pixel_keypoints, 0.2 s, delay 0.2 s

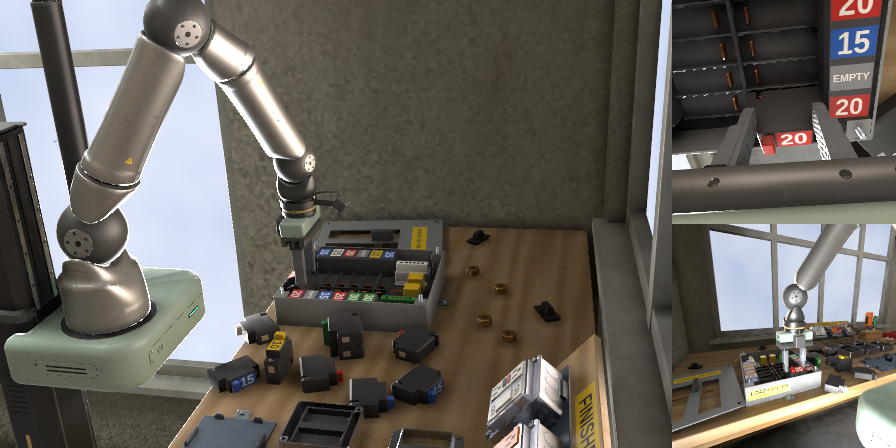R -59 92 1533, 8 93 35, -26 36 -89, 49. Camera 703, -7 -93 -36

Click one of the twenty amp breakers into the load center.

R484483492479556494470575499
